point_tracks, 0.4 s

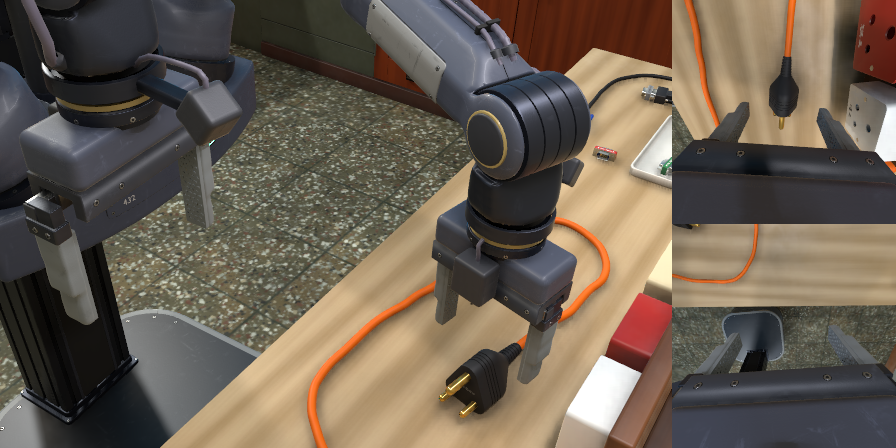R -137 21 536, 0 79 62, -53 52 -67, 110. L 137 103 687, -1 78 62, 67 46 -58, 86. Camera 585, 0 -79 -62
0: (111.9, 102.7, 0.461)
1: (201.7, 205.6, 0.579)
2: (72.8, 307.0, 0.492)
10: (504.6, 234.5, 0.612)
11: (533.1, 370.0, 0.657)
12: (441.9, 305.8, 0.718)

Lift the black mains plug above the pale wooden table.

0: (112.1, 103.1, 0.461)
1: (201.9, 206.1, 0.579)
2: (73.0, 307.5, 0.492)
10: (493.3, 283.6, 0.651)
11: (517.9, 405.6, 0.696)
12: (440.1, 348.4, 0.753)
